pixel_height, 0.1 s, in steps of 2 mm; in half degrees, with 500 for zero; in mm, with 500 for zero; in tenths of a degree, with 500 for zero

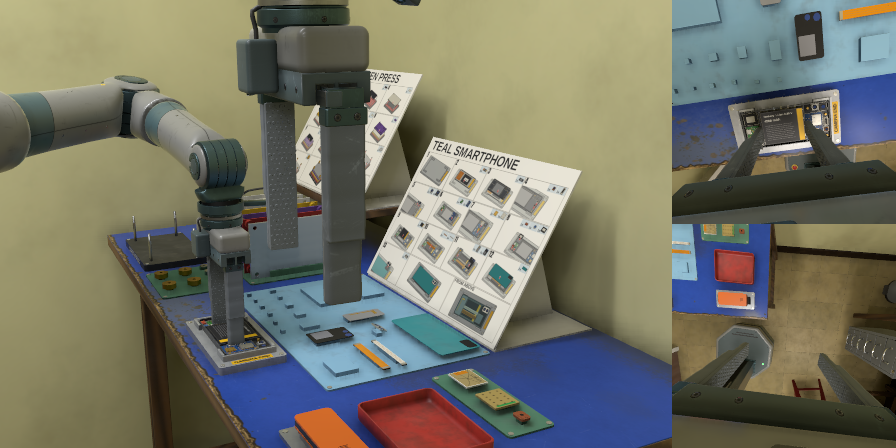R -23 167 548, 0 100 0, 35 0 -94, 128. L -178 456 1125, 0 100 0, 42 0 -91, 76. Base. Camera 1285, 0 25 97, 100 2 0

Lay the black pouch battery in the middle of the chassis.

R308255559500500500500 L227326414500500500504 B500500500
